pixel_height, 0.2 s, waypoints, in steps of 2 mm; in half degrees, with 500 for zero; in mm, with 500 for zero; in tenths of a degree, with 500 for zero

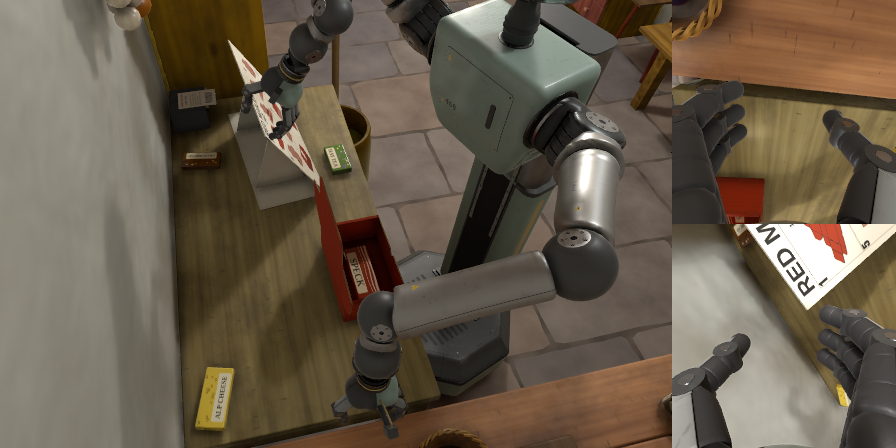R -162 796 913, -48 87 6, 83 48 -30, 64, tips 0 -41 145, 23 40 146, 0 40 147, -23 39 147. L 67 1000 320, -1 100 -6, -96 -3 -26, 74, tips 0 47 145, 23 -44 147, 0 -45 147, -23 -44 147. Base. Camera 1961, 1 79 61, 100 -1 0

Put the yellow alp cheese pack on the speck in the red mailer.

R249111586499503503501t500499500i500500500m500500500r500500500 L367409481499501500501t500500500i500500500m500500500r500500500 B501500500
